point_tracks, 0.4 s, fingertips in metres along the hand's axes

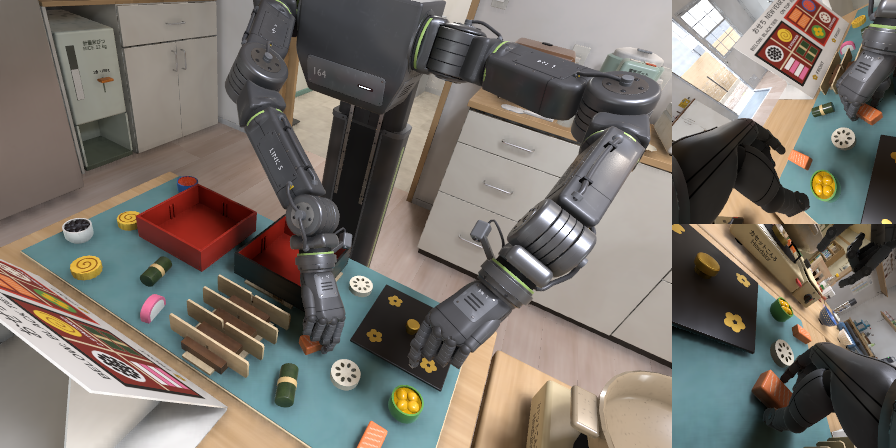R -29 188 648, -28 85 45, 48 53 -70, 22, tips 12 15 105, 13 63 105, 5 37 62, -8 34 55, -18 33 50. L 128 166 511, -16 79 59, 85 -19 49, 36, tips 12 -6 105, 12 -72 106, 5 -37 63, -8 -34 55, -18 -33 50. Base. Camera 1281, 17 -79 -59
0: (338.1, 279.5, 0.594)
1: (311.9, 327.0, 0.663)
2: (323.3, 345.4, 0.633)
3 thumb: (0.012, 0.015, 0.105)
4 index: (0.013, 0.063, 0.105)
5 middle: (0.005, 0.037, 0.062)
6 ring: (-0.008, 0.034, 0.055)
7 little: (-0.018, 0.033, 0.050)
10: (465.7, 286.1, 0.441)
11: (447.7, 342.6, 0.525)
12: (416.9, 357.5, 0.498)
13 thumb: (0.012, -0.006, 0.105)
14 index: (0.012, -0.072, 0.106)
15 middle: (0.005, -0.037, 0.063)
16 ring: (-0.008, -0.034, 0.055)
17 little: (-0.018, -0.033, 0.050)
base: (0.000, 0.000, 0.000)

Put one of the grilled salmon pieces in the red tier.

0: (338.1, 279.5, 0.594)
1: (313.2, 329.1, 0.659)
2: (321.9, 343.1, 0.637)
3 thumb: (0.012, 0.021, 0.105)
4 index: (0.013, 0.058, 0.105)
5 middle: (0.005, 0.037, 0.063)
6 ring: (-0.009, 0.034, 0.056)
10: (465.7, 286.1, 0.441)
11: (447.8, 342.5, 0.525)
12: (416.8, 357.5, 0.498)
13 thumb: (0.013, -0.006, 0.105)
16 ring: (-0.008, -0.033, 0.055)
17 little: (-0.018, -0.033, 0.049)
